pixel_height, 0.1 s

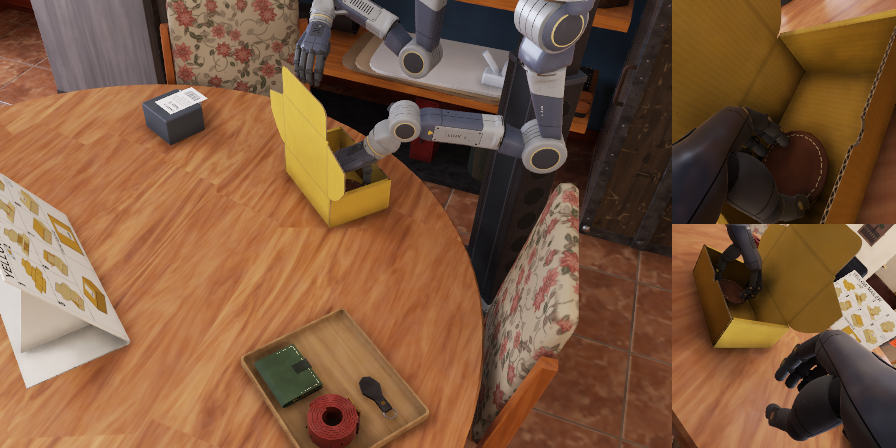R -30 901 1524, -6 97 -25, -23 -25 -94, 26, tips 15 26 124, 21 67 125, 4 67 125, -13 68 122, -27 70 110. L 49 993 1203, -1 100 0, 99 1 -16, 64, tips 15 -11 125, 21 -83 126, 3 -98 126, -13 -87 122, -27 -88 109. Base. Camera 1038, 1 68 73, 100 -2 0

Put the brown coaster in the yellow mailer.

R316078137500500500501t500500500i500500500m500500500r500500500l500499500 L347190029500500500485t501489499i500500500m500510500r500500500l500500500 B500500500
